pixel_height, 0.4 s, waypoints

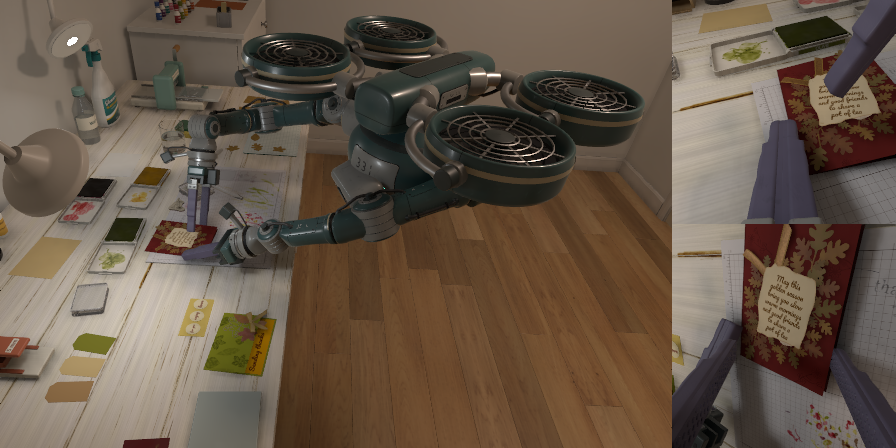R -281 719 935, -4 87 -49, 7 50 86, 80. L -284 743 852, -87 45 20, 22 0 97, 0. Camera 760, 4 60 80, 100 -7 0

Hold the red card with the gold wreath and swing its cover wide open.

R194227042500501500500 L188254017500500499501
